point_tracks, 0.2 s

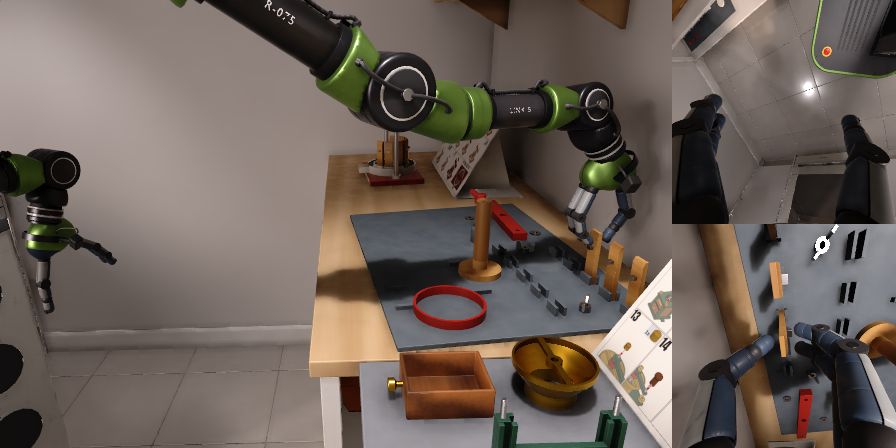R 463 18 895, 1 94 35, -100 4 -8, 22, tips 0 -20 145, 12 19 147, -12 19 147. L -524 116 1026, 19 79 58, -48 59 -65, 126, tips 0 75 145, 12 -74 147, -12 -74 147. Base. Camera 1339, -4 -93 -36
0: (607.8, 167.6, 0.853)
1: (606.4, 232.8, 0.897)
2: (584.0, 233.7, 0.894)
3: (0.000, -0.020, 0.145)
4: (0.012, 0.019, 0.147)
5: (-0.012, 0.019, 0.147)
10: (47.6, 233.7, 0.957)
11: (47.7, 304.6, 0.979)
12: (105.8, 257.0, 1.074)
13: (0.000, 0.075, 0.145)
14: (0.012, -0.074, 0.147)
15: (-0.012, -0.074, 0.147)
base: (0.000, 0.000, 0.000)

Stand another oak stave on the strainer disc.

0: (607.9, 167.6, 0.853)
1: (603.9, 232.9, 0.897)
2: (586.6, 233.6, 0.894)
3: (0.000, -0.016, 0.146)
4: (0.012, 0.013, 0.147)
5: (-0.012, 0.014, 0.147)
10: (47.5, 233.7, 0.957)
11: (47.7, 304.6, 0.979)
12: (105.8, 257.0, 1.074)
